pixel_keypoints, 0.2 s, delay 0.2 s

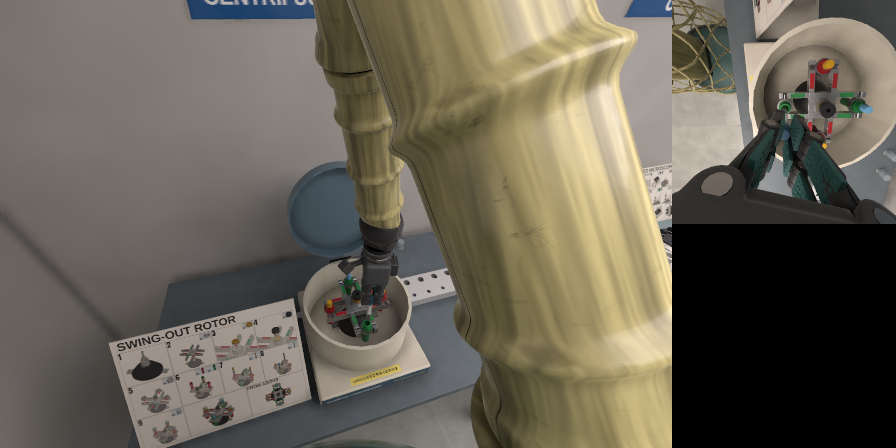R 89 181 680, 0 79 61, 4 -61 79, 10. Base. Camera 854, 0 -79 -62

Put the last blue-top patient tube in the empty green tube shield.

R539560511534613516534603504 B500500500
